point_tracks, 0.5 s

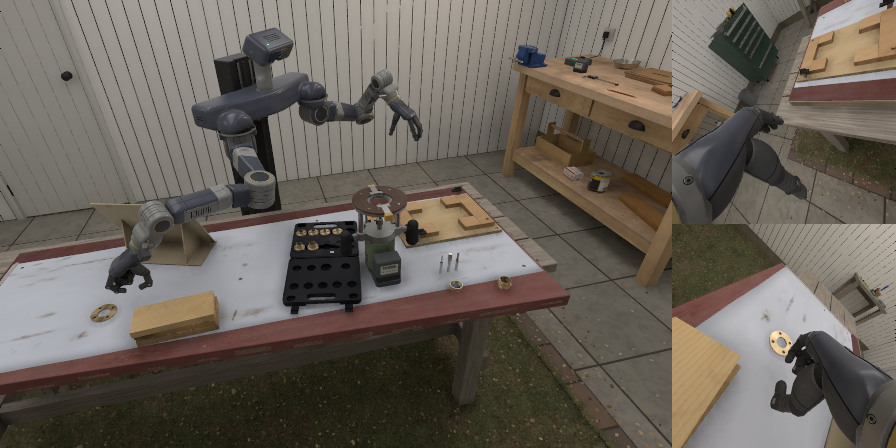R -554 184 1090, 4 83 55, -96 18 -19, 17, tips 16 24 107, 17 70 107, 6 43 74, -10 41 66, -21 39 60. L 278 -364 1634, 6 83 55, -81 -28 51, 96, tips 15 12 123, 21 -106 124, 4 -106 125, -13 -107 122, -28 -104 102. Base. Camera 774, -6 -83 -55
0: (118.2, 255.8, 1.024)
1: (140.4, 288.8, 1.094)
2: (125.9, 291.7, 1.087)
3: (0.016, 0.024, 0.107)
4: (0.017, 0.070, 0.107)
5: (0.006, 0.043, 0.074)
6: (-0.010, 0.041, 0.066)
7: (-0.021, 0.039, 0.060)
10: (403.8, 105.3, 1.568)
11: (390.2, 132.1, 1.664)
12: (415.5, 136.8, 1.604)
13: (0.015, 0.012, 0.123)
14: (0.021, -0.106, 0.124)
15: (0.004, -0.106, 0.125)
16: (-0.013, -0.107, 0.122)
17: (-0.028, -0.104, 0.102)
base: (0.000, 0.000, 0.000)

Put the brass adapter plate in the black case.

0: (91.5, 267.0, 1.024)
1: (115.8, 300.2, 1.091)
2: (101.6, 301.6, 1.089)
7: (-0.021, 0.039, 0.059)
10: (403.7, 105.3, 1.568)
11: (390.1, 132.1, 1.664)
12: (415.4, 136.9, 1.604)
